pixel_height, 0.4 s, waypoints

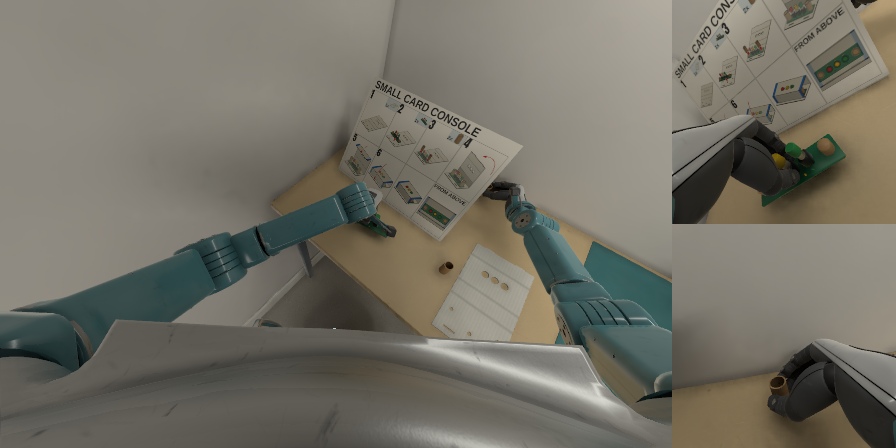R 494 576 473, -41 57 71, 87 0 50, 18, tips 16 32 124, 21 64 125, 4 65 125. L 94 553 349, 0 100 0, -41 0 -91, 11, tips 15 -34 124, 21 -59 125, 4 -59 125. Base. Camera 602, 0 86 51, 100 0 0

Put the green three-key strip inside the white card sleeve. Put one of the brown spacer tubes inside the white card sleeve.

R488187038500499500485t501510497i500493498m500496499 L353224057500471500489t501491498i500507498m500503499 B500500500
